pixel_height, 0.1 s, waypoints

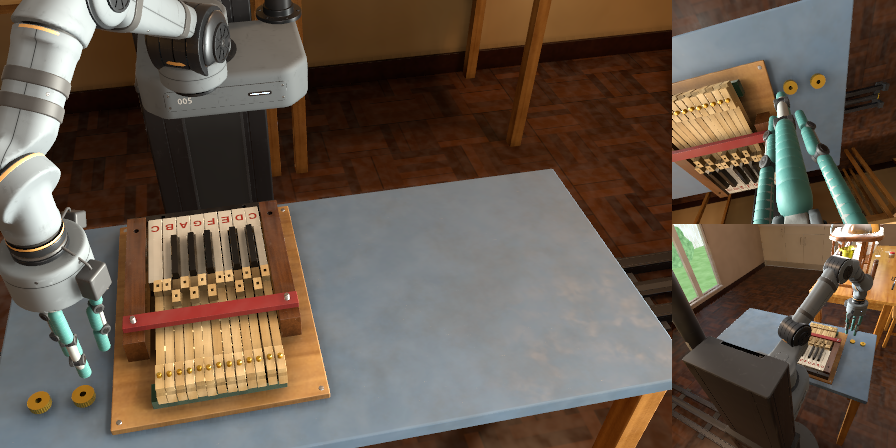R -337 745 564, 0 100 1, -76 1 -66, 37. Base. Camera 840, 0 67 74, 100 0 0

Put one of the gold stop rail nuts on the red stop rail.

R073371068499476500500 B500499500
